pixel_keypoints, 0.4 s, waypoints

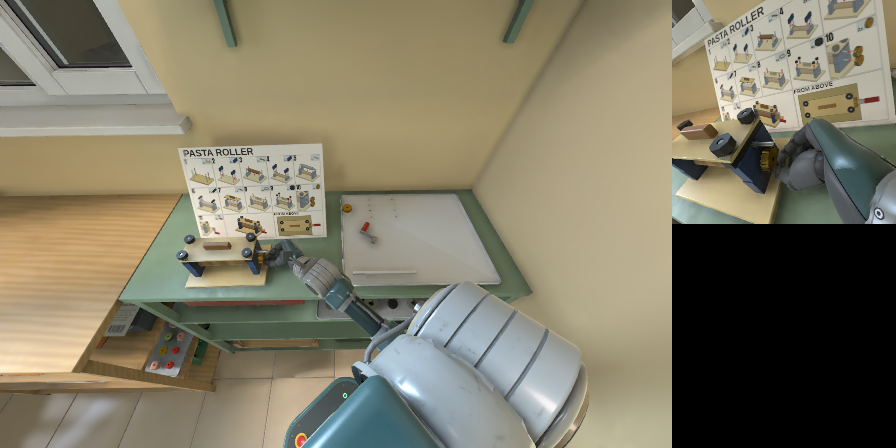R -204 106 678, -84 34 43, 1 -78 63, 0, tips 15 36 125, 17 52 123, 6 44 74, -10 41 66, -21 39 60. Base. Head -39 50. Camera 620, -1 -64 -77

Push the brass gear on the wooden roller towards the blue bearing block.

R456537504425561496428548505t500500499i498512504m500500500r500500500l500500500 B500501502
